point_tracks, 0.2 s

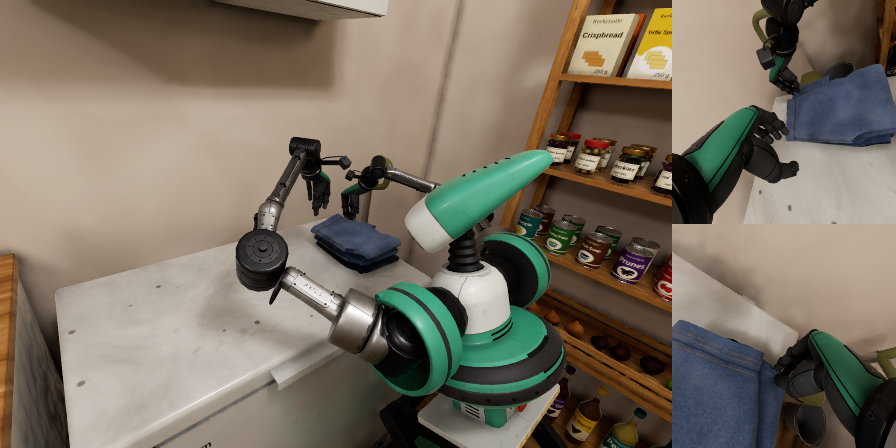R 46 -29 1207, -8 95 31, -60 -29 74, 1, tips 15 35 124, 22 50 126, 4 51 126, -13 47 122, -28 49 109. L -49 -49 991, -8 91 42, -28 38 -88, 45, tips 15 -17 125, 21 -77 126, 4 -77 125, -13 -77 122, -28 -79 109. Base. Camera 1420, 8 -90 -44
0: (350.8, 182.7, 1.170)
1: (349.5, 215.8, 1.199)
2: (345.8, 214.3, 1.215)
3: (0.015, 0.035, 0.124)
4: (0.022, 0.050, 0.126)
5: (0.004, 0.051, 0.126)
6: (-0.013, 0.047, 0.122)
7: (-0.028, 0.049, 0.109)
10: (321.2, 167.6, 0.941)
11: (315.1, 210.4, 0.963)
12: (322.1, 203.1, 1.020)
13: (0.015, -0.017, 0.125)
14: (0.021, -0.077, 0.126)
15: (0.004, -0.077, 0.125)
16: (-0.013, -0.077, 0.122)
17: (-0.028, -0.079, 0.109)
base: (0.000, 0.000, 0.000)

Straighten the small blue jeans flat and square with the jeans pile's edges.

0: (351.0, 182.8, 1.170)
1: (349.5, 216.0, 1.200)
2: (346.1, 214.4, 1.215)
3: (0.018, 0.056, 0.116)
4: (0.020, 0.038, 0.120)
5: (0.005, 0.045, 0.122)
7: (-0.028, 0.050, 0.109)
10: (321.2, 167.7, 0.942)
11: (315.2, 210.4, 0.963)
12: (322.1, 203.2, 1.020)
13: (0.015, -0.018, 0.125)
